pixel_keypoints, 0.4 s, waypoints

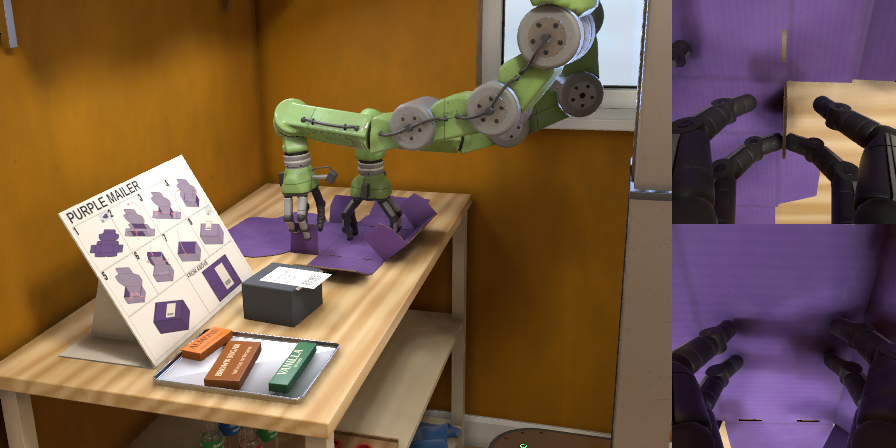R 86 24 1995, 4 95 31, 94 7 -33, 81, tips 18 -49 147, 18 48 147, -18 47 146, -18 -49 147. L -67 13 1910, 11 95 28, -38 31 -87, 49, tips 18 33 147, 18 -32 146, -18 -6 140, -18 8 140. Base. Camera 656, -4 -95 -31

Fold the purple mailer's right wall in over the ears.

R536449502515518503559524502t500500500i500505501m500498501r500502500 L469430497465514497479499500t500500500i500500500m500511494r500489494 B500500500
